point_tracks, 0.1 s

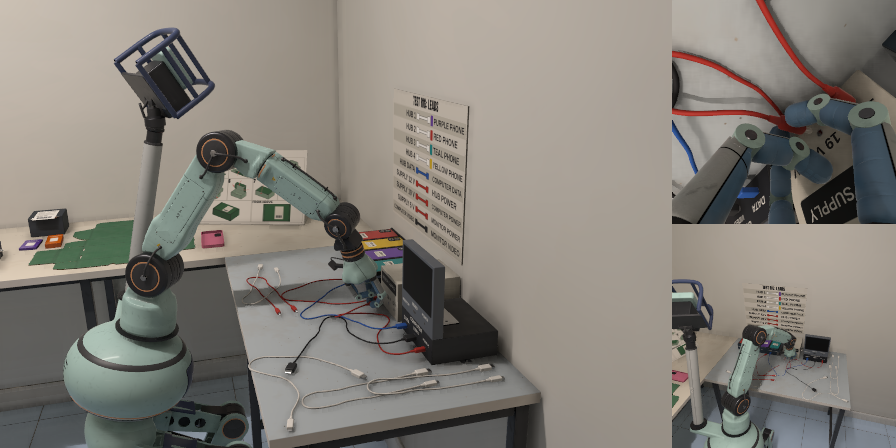R 92 213 1608, 30 88 37, 90 -40 20, 19, tips 0 28 102, 12 3 134, -12 2 134. Base. Camera 710, -2 -95 -30
0: (356.8, 265.2, 1.563)
1: (363.5, 307.4, 1.604)
2: (376.7, 301.1, 1.612)
3: (0.000, 0.028, 0.102)
4: (0.012, 0.003, 0.134)
5: (-0.012, 0.002, 0.134)
base: (0.000, 0.000, 0.000)

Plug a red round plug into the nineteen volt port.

0: (357.8, 267.1, 1.565)
1: (367.2, 307.8, 1.608)
2: (375.4, 303.7, 1.613)
3: (0.000, 0.028, 0.101)
4: (0.001, 0.002, 0.128)
5: (-0.001, 0.001, 0.127)
